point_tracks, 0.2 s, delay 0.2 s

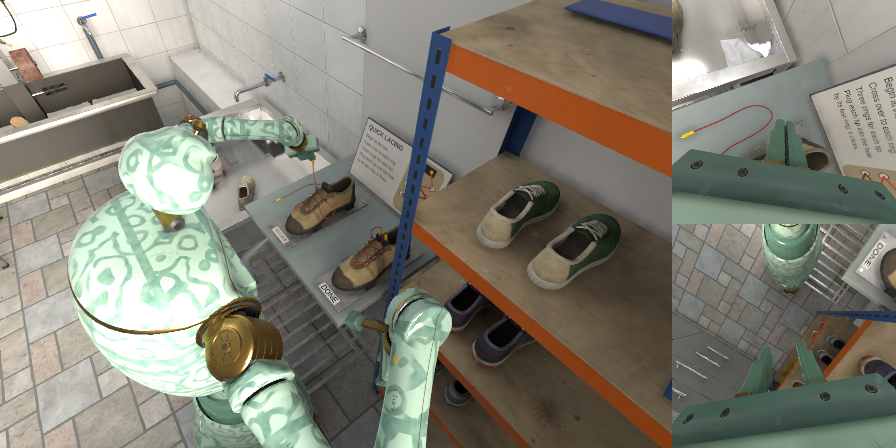R 89 274 674, -15 65 75, 14 -74 66, 34. L -89 -246 1309, 29 22 93, 95 -18 -25, 2. Base. Camera 974, -2 -67 -74
0: (400.0, 342.9, 0.585)
1: (381.0, 382.6, 0.657)
2: (382.5, 353.9, 0.692)
10: (298.1, 142.1, 1.197)
11: (313.5, 155.4, 1.306)
12: (308.0, 156.8, 1.311)
base: (0.000, 0.000, 0.000)

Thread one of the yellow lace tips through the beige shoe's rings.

0: (399.6, 342.6, 0.585)
1: (380.4, 382.1, 0.657)
2: (381.9, 353.4, 0.692)
10: (293.3, 120.0, 1.186)
11: (305.1, 134.0, 1.302)
12: (299.9, 135.2, 1.304)
